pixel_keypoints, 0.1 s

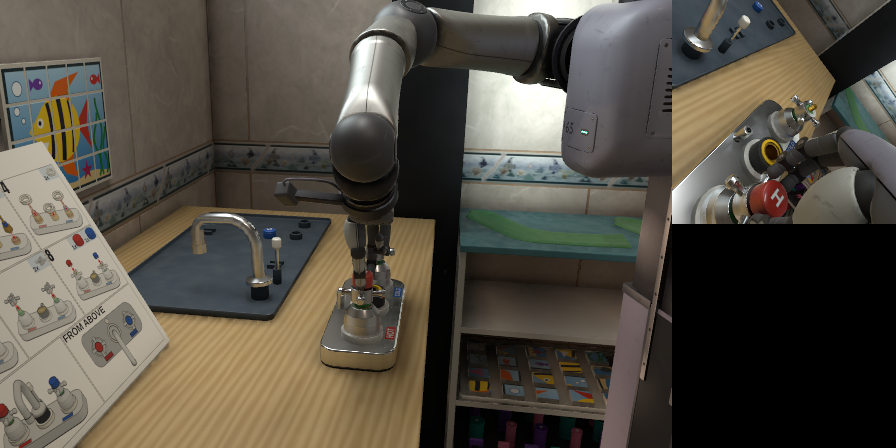R 33 63 780, -1 96 29, 19 -28 94, 28, tips 12 19 104, 21 61 105, 5 60 105, -8 34 50. Base. Camera 396, 1 -96 -29

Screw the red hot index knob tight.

R529434499539585498516563500t501494500i500503500m500504500r500500505 B500500500
